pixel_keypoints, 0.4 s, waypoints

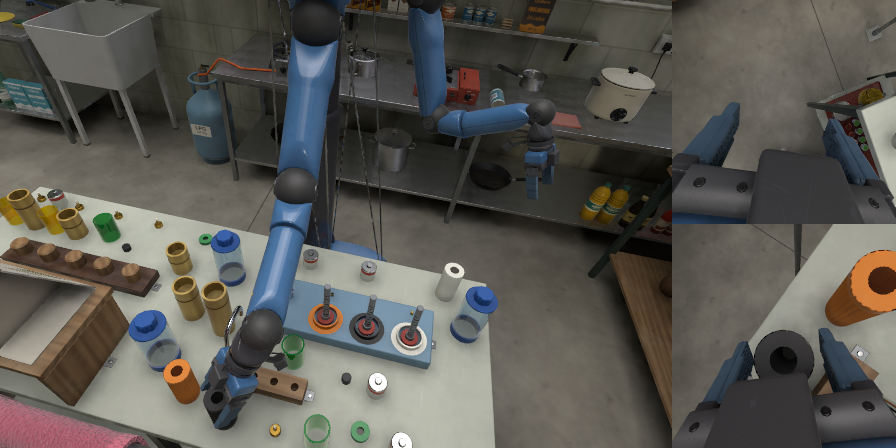R -248 368 788, -50 78 38, -53 -62 58, 74. L 609 -109 1140, 24 86 44, -71 46 -52, 94. Base. Camera 925, 6 -71 -70

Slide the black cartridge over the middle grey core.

R404714510389799510373738510 L702387500 B500500500
